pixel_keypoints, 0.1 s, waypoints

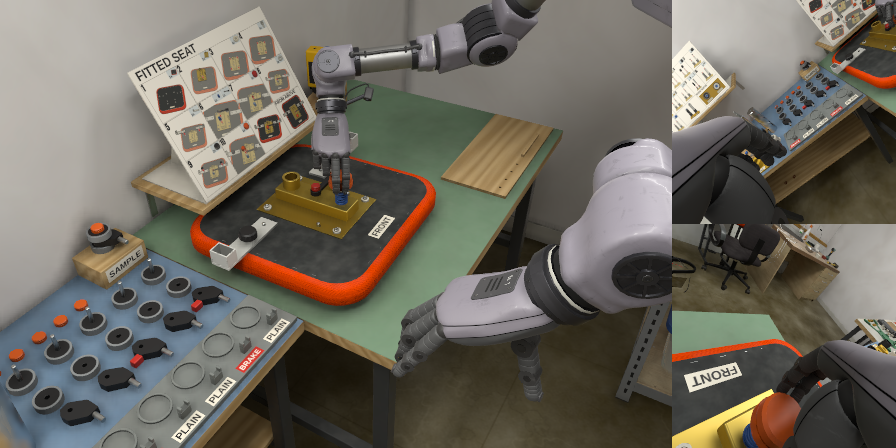R 9 -98 1332, 2 78 63, 2 63 -78, 60, tips 15 9 124, 24 84 126, 5 84 126, -11 40 66, -27 38 59. L 133 138 607, -1 83 56, 87 28 -40, 96, tips 15 12 123, 26 -105 124, 5 -106 125, -16 -106 122, -40 -102 103. Base. Camera 893, -3 -79 -62

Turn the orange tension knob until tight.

R501356499497415500510446498t499499500i500500500m500500500r500500499l500500500 L653566498694745499580678499t500500500i500500500m500500500l500500500 B499500500
